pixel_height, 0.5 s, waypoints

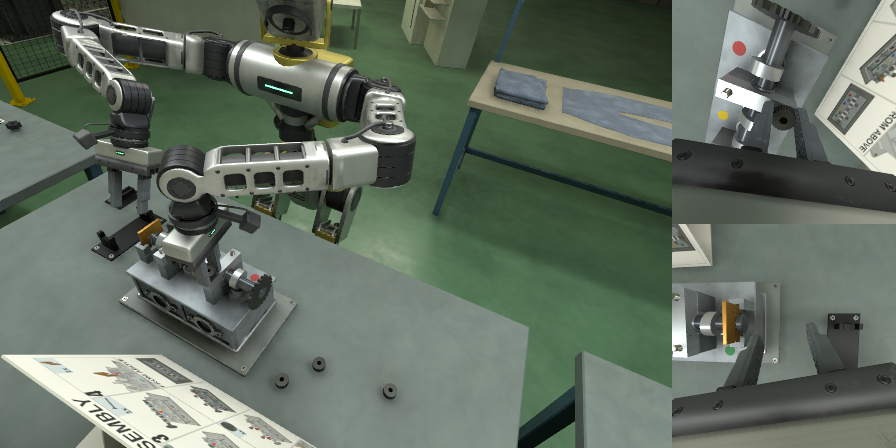R -378 496 557, -11 91 -41, -97 0 25, 49. L -179 501 398, 0 100 0, -29 0 -96, 24. Base. Camera 681, 6 68 73, 100 -9 0

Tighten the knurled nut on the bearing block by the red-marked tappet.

R128203184 L208272179500622501476 B500500500
